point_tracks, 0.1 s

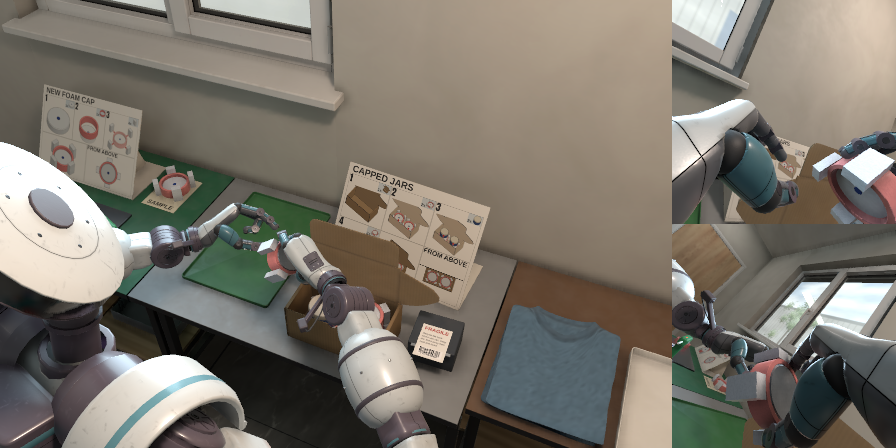R -106 72 1504, -29 -1 96, -43 -89 -14, 55, tips 21 4 153, 21 105 154, 8 54 84. L -172 28 1593, 93 36 8, -34 91 -25, 19, tips 21 -31 153, 22 -85 155, 9 -55 93. Base. Camera 1376, -2 -73 -68
0: (302.4, 256.8, 1.389)
1: (297.2, 267.5, 1.509)
2: (283.3, 239.4, 1.498)
3: (0.021, 0.004, 0.153)
4: (0.021, 0.105, 0.154)
5: (0.008, 0.054, 0.084)
10: (221.3, 216.5, 1.584)
11: (263.5, 241.1, 1.588)
12: (269.2, 226.9, 1.598)
13: (0.021, -0.031, 0.153)
14: (0.022, -0.085, 0.155)
15: (0.009, -0.055, 0.093)
base: (0.000, 0.000, 0.000)

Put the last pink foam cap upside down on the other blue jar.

0: (305.9, 257.6, 1.402)
1: (304.1, 268.7, 1.521)
2: (288.6, 248.9, 1.516)
3: (0.022, 0.009, 0.153)
4: (0.021, 0.101, 0.155)
10: (222.1, 212.4, 1.575)
11: (263.1, 239.2, 1.597)
12: (269.5, 224.9, 1.599)
13: (0.022, -0.030, 0.153)
15: (0.009, -0.054, 0.093)
